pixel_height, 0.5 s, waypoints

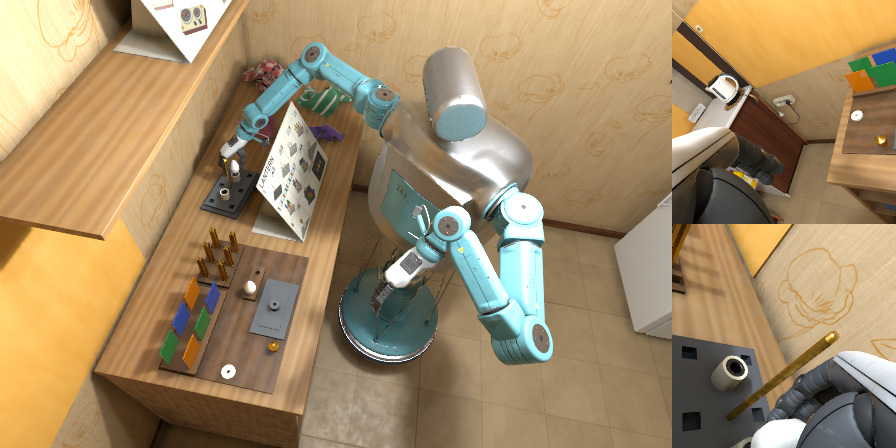R -299 1174 1068, -2 100 0, -89 -1 -45, 26, tips 16 24 124, 23 66 125, 7 66 125. L 193 884 444, 0 100 0, 77 0 64, 96, tips 15 12 123, 21 -106 124, 4 -106 125. Base. Camera 1271, 5 82 58, 100 -7 0

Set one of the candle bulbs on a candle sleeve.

R233166095500510500485t501518496i500492498m499491496 L393288388 B500500500
